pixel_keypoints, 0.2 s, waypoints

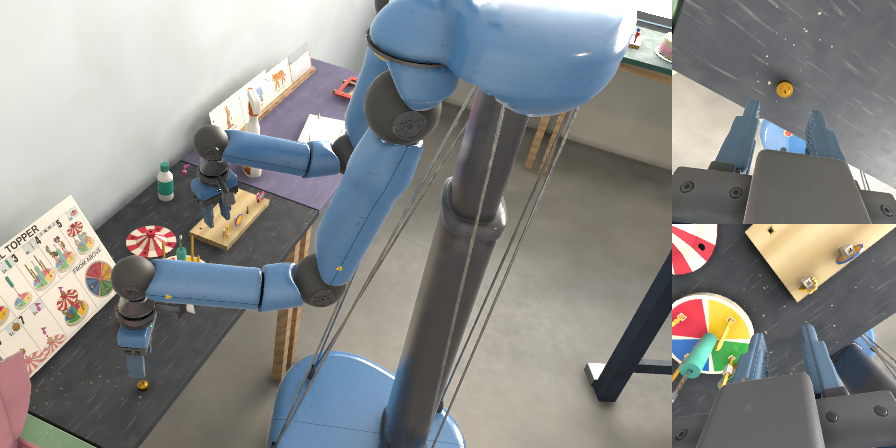R -281 -16 1599, -7 70 71, 77 -42 48, 34. L -373 259 1293, -14 75 64, 0 -65 76, 46. Base. Camera 1141, 12 -77 -62

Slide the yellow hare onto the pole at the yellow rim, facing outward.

R379431506372489513395479506 L302639500309682500301723499 B500500500
